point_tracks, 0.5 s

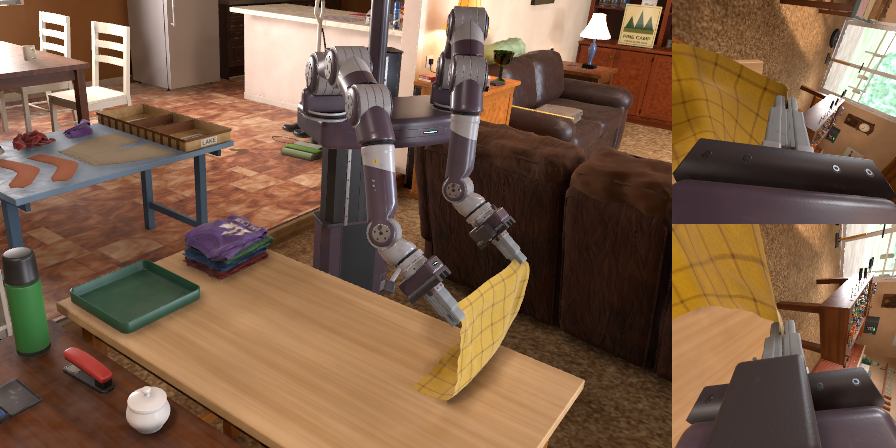R 241 188 1295, 63 76 -16, 51 -56 -65, 5. L 436 84 1534, 62 77 -18, 52 -57 -64, 2. Base. Camera 1711, 5 -91 -40
0: (415.8, 270.2, 1.314)
1: (450.6, 319.1, 1.303)
2: (458.5, 313.2, 1.287)
10: (484.6, 219.9, 1.555)
11: (520.8, 255.9, 1.527)
12: (514.4, 260.8, 1.541)
base: (0.000, 0.000, 0.000)

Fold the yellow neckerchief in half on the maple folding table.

0: (417.4, 274.4, 1.315)
1: (453.5, 322.4, 1.301)
2: (459.7, 317.6, 1.288)
10: (486.6, 223.7, 1.556)
11: (523.0, 259.7, 1.527)
12: (517.2, 264.2, 1.540)
